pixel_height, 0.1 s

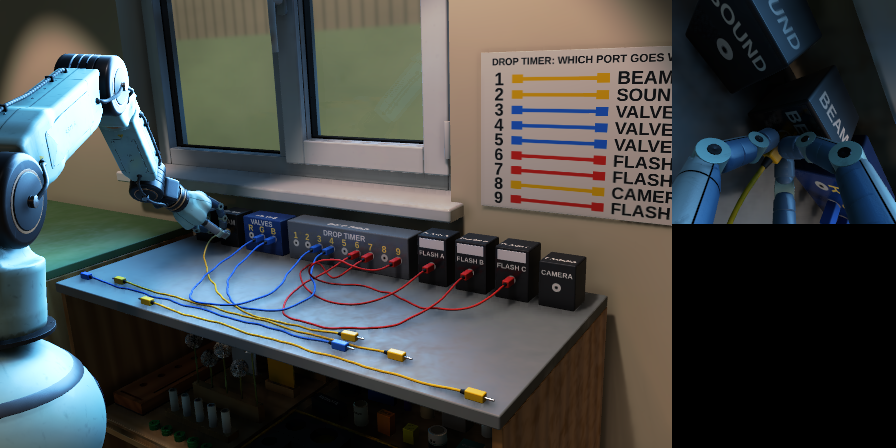R -303 432 1588, 48 63 61, 88 -38 -29, 6, tips 0 -13 147, 3 2 141, -14 9 146. Base. Camera 484, -2 27 96, 100 6 0

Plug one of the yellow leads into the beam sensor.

R220226057500500500508t500497499i505503500m496501499 B500500500
